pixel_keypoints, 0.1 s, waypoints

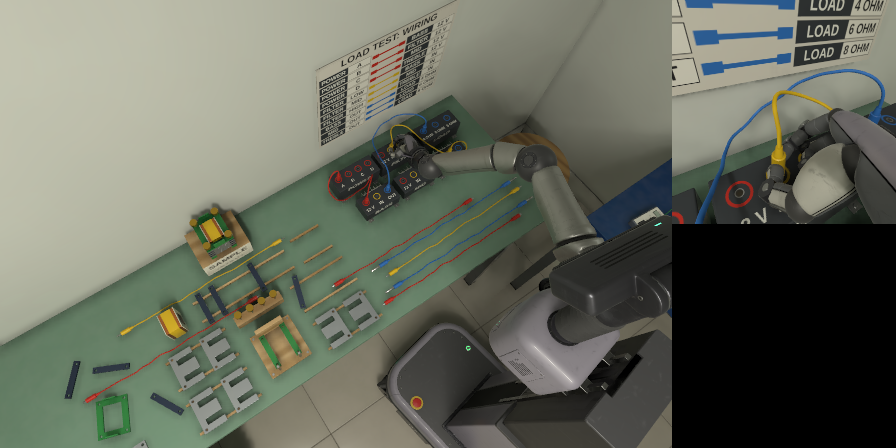R 170 -238 1475, -68 7 73, 33 -87 38, 1, tips 16 29 90, 16 48 92, 6 38 52, -8 37 46. Base. Camera 1329, 1 -40 -92

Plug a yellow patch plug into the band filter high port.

R583373498552387500553383497t500505498i501495498m500500501r500500500 B500500500
